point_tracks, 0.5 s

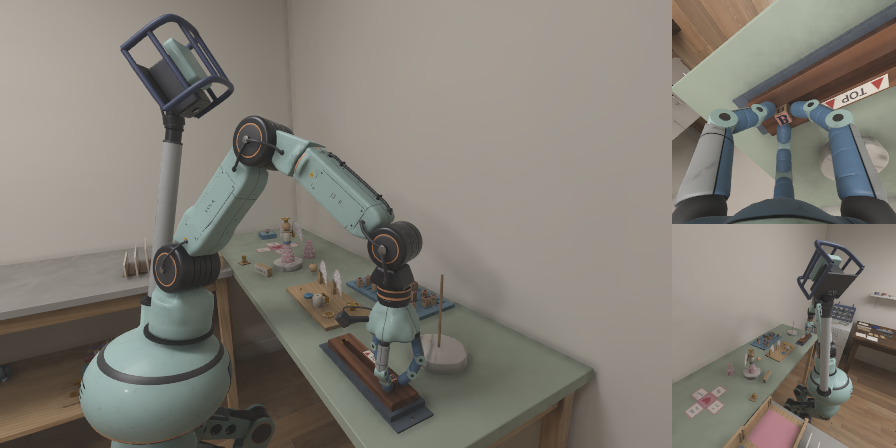R 103 281 622, 1 98 18, 52 -16 84, 21, tips 0 -20 146, 16 8 146, -16 9 146. Base. Camera 458, -2 -98 -22
0: (392.6, 315.4, 0.600)
1: (386.8, 382.6, 0.604)
2: (395.3, 370.5, 0.639)
3: (0.000, -0.020, 0.146)
4: (0.016, 0.008, 0.146)
5: (-0.016, 0.009, 0.146)
base: (0.000, 0.000, 0.000)

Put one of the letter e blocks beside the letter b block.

0: (383.0, 279.5, 0.641)
1: (389.8, 344.9, 0.635)
2: (398.9, 333.0, 0.674)
3: (0.000, -0.022, 0.146)
4: (0.019, 0.011, 0.146)
5: (-0.019, 0.011, 0.146)
